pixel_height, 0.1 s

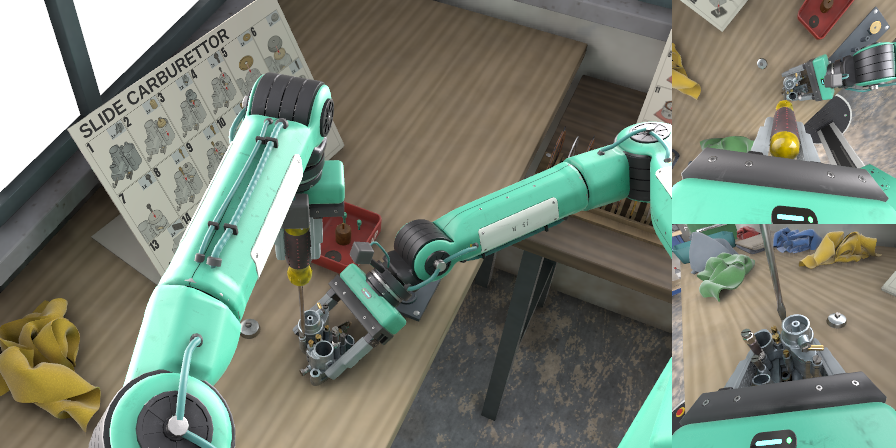R -33 1033 648, -73 47 -49, -56 0 83, 75. L -52 795 643, 0 100 -7, 100 0 3, 31. Base. Camera 1053, -1 76 65, 100 1 0

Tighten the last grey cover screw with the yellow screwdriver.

R317348020500500500490 L297247257500469500469 B500500500
